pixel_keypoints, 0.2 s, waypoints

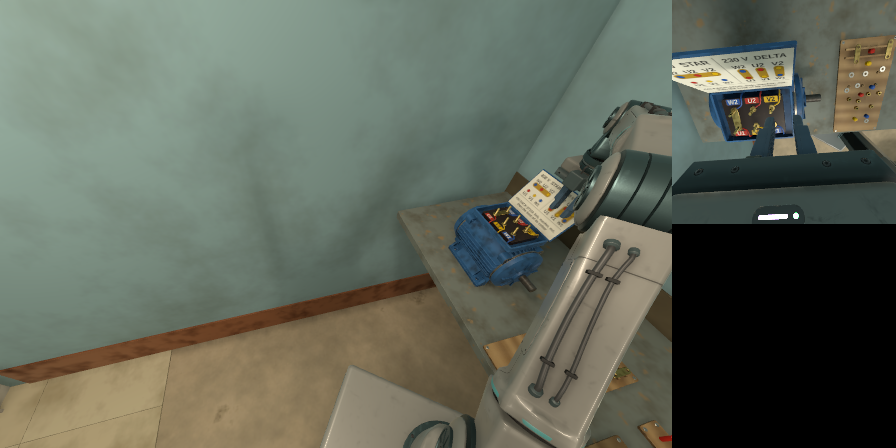R 567 -38 659, 0 69 73, 24 71 -66, 23. Base. Camera 749, 0 -69 -73

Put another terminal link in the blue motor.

R804467423752514435769534432 B501500499
